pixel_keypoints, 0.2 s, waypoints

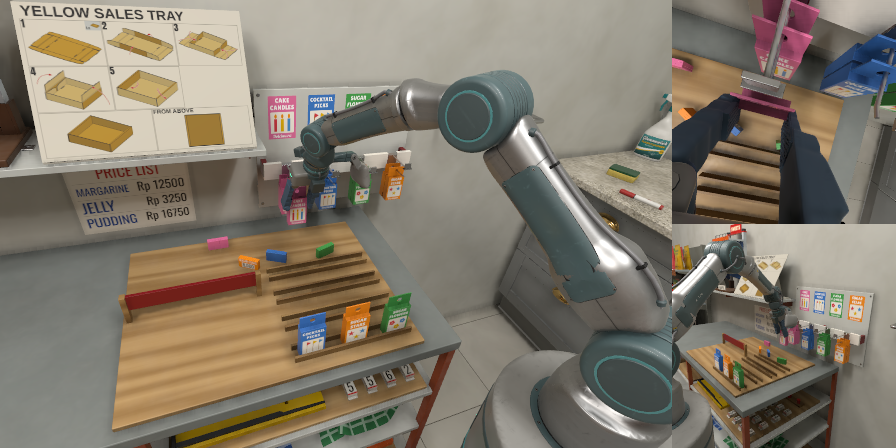R -79 -60 1035, -20 55 81, 94 -14 32, 52. Base. Camera 1507, 7 -82 -57

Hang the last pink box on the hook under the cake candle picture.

R477423502459468503481463501
